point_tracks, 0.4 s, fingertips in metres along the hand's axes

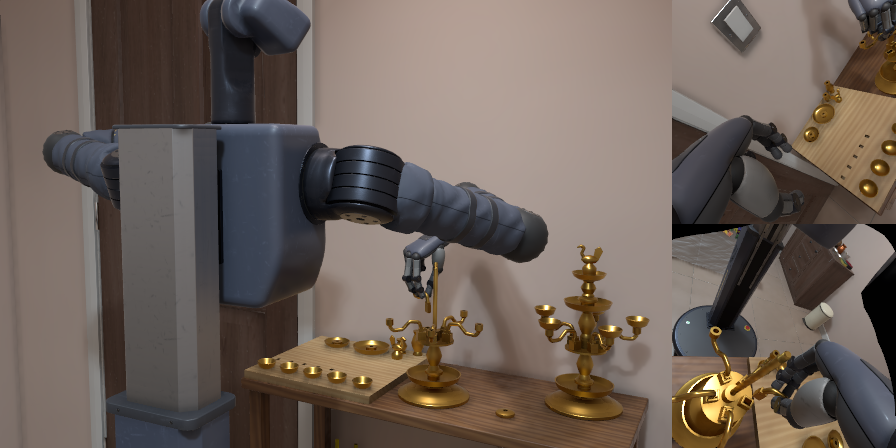R 187 143 1472, -3 99 12, -92 2 -40, 3, tips 15 38 124, 23 56 125, 5 55 125, -10 43 56, -22 42 50. L -176 0 1598, -1 99 11, -84 6 -54, 47, tips 15 -16 124, 24 -78 126, 7 -77 125, -10 -40 66, -22 -39 59. Base. Camera 529, 0 -99 -12
0: (425.5, 234.3, 1.458)
1: (427.9, 289.9, 1.477)
2: (418.5, 290.6, 1.468)
3 thumb: (0.015, 0.038, 0.124)
4 index: (0.023, 0.056, 0.125)
5 middle: (0.005, 0.055, 0.125)
6 ring: (-0.010, 0.043, 0.056)
7 little: (-0.022, 0.042, 0.050)
10: (258.3, 170.9, 1.584)
11: (245.4, 223.9, 1.580)
12: (271.6, 222.2, 1.616)
13 thumb: (0.015, -0.016, 0.124)
14 index: (0.024, -0.078, 0.126)
15 middle: (0.007, -0.077, 0.125)
16 ring: (-0.010, -0.040, 0.066)
17 little: (-0.022, -0.039, 0.059)
base: (0.000, 0.000, 0.000)

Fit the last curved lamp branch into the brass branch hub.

0: (426.7, 236.8, 1.461)
1: (427.5, 292.4, 1.478)
2: (419.5, 292.9, 1.470)
3 thumb: (0.016, 0.053, 0.119)
4 index: (0.022, 0.050, 0.123)
5 middle: (0.005, 0.046, 0.121)
7 little: (-0.021, 0.041, 0.051)
10: (258.3, 170.9, 1.584)
11: (245.4, 223.9, 1.579)
12: (271.6, 222.3, 1.616)
16 ring: (-0.010, -0.040, 0.065)
base: (0.000, 0.000, 0.001)
